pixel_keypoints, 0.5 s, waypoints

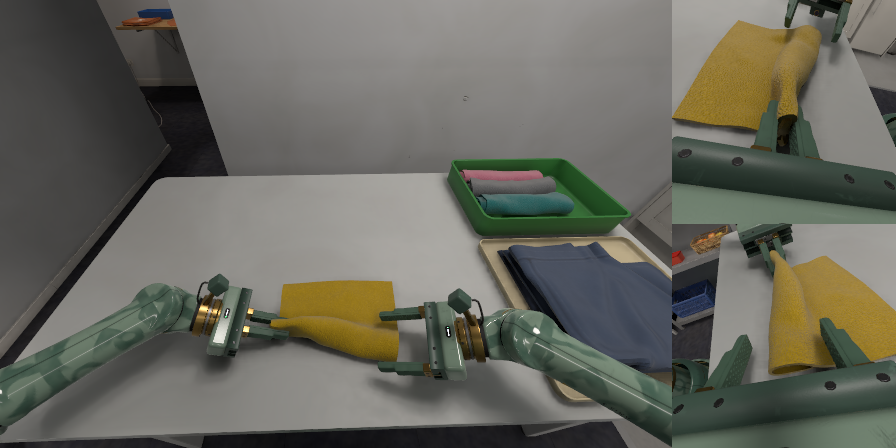R 90 207 470, -91 19 37, 15 -69 71, 79. L -102 201 507, 92 27 29, 1 71 -70, 13. Base. Head 0 45. Camera 522, 0 -71 -71

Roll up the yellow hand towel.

R615676533545721534546640529 L381638502445665507447644497 B500500500 E499500
